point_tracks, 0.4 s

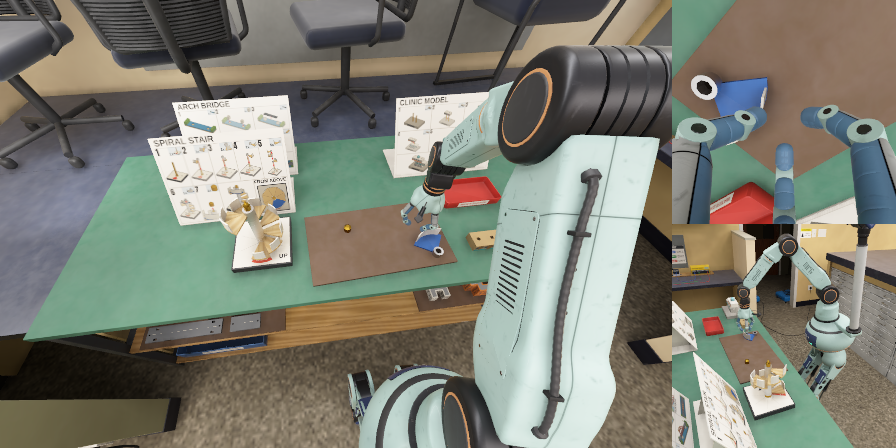R 261 -7 775, -1 59 81, -49 -71 51, 36, tips 0 -26 147, 22 13 147, -22 13 146. Base. Camera 726, 0 -58 -81
0: (428.6, 195.3, 0.678)
1: (422.3, 227.0, 0.761)
2: (410.7, 214.8, 0.789)
3: (0.000, -0.026, 0.147)
4: (0.022, 0.013, 0.147)
5: (-0.022, 0.013, 0.146)
base: (0.000, 0.000, 0.000)

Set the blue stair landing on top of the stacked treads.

0: (442.8, 197.0, 0.696)
1: (434.2, 228.1, 0.778)
2: (424.9, 215.2, 0.808)
